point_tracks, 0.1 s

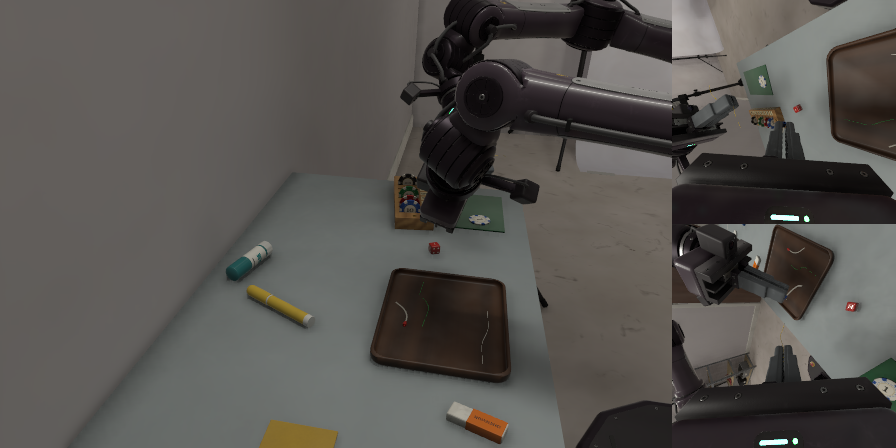R 230 -87 875, 20 91 -37, -30 41 86, 1. L 167 -24 822, 15 28 95, -43 88 -19, 4. Camera 462, 0 -90 -44
0: (461.0, 103.1, 0.919)
1: (486.2, 163.6, 0.866)
2: (479.2, 170.3, 0.884)
10: (452.8, 177.6, 0.708)
11: (445.8, 214.0, 0.819)
12: (452.3, 199.6, 0.824)

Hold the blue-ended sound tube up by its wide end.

0: (472.8, 111.3, 0.912)
1: (493.6, 172.0, 0.854)
2: (485.8, 179.8, 0.876)
10: (464.5, 178.1, 0.711)
11: (446.0, 207.7, 0.827)
12: (450.1, 191.6, 0.831)
